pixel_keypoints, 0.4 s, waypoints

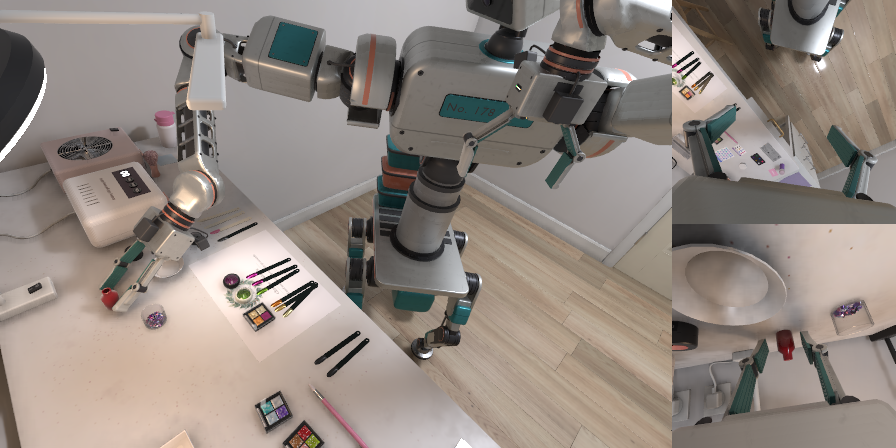R -439 137 686, -61 79 -6, 72 52 -46, 57. L 290 -76 583, -11 74 66, 99 13 3, 144. Camera 633, 11 -74 -66

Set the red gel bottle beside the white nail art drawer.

R319531500277592488286611512 L703332500
